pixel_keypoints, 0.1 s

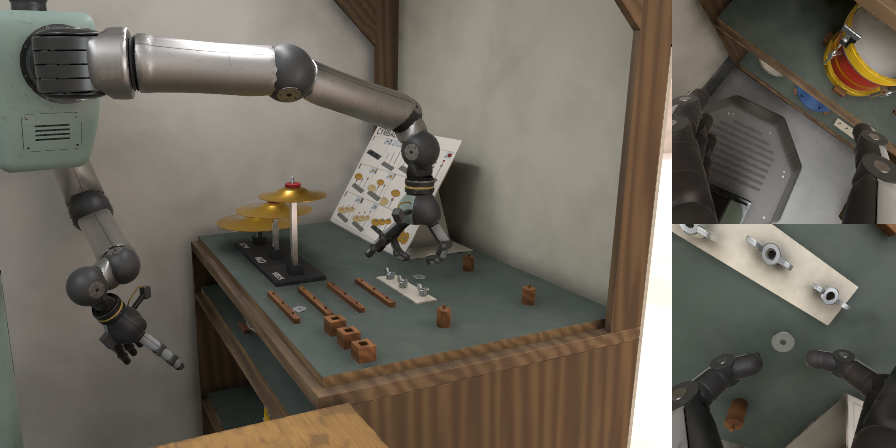R 170 80 1351, 1 97 23, -85 -12 51, 35, tips 0 -27 129, 23 102 129, 0 25 131, -23 103 129. L -390 283 1388, 37 70 60, 81 7 -58, 126, tips 0 76 145, 23 -74 147, 0 -74 147, -23 -74 147. Base. Camera 1254, -1 -97 -24

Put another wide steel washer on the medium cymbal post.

R581485506594572504567566507t500500500i500500500m500499500r500501500 L286645500 B500500500
